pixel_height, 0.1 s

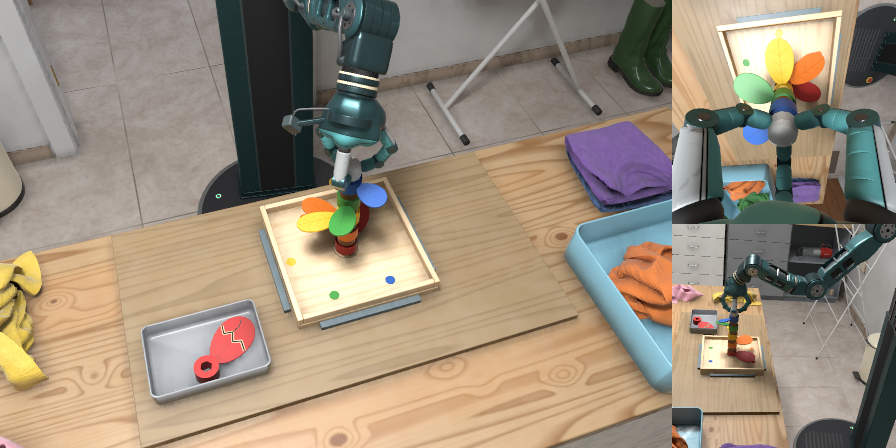R 41 732 683, 0 100 0, 29 0 96, 29, tips 0 -24 135, 19 11 135, -20 11 136. Camera 966, 2 78 62, 100 -3 0

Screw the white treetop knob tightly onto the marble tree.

R349172234500550500485t500502499i496498498m505497497
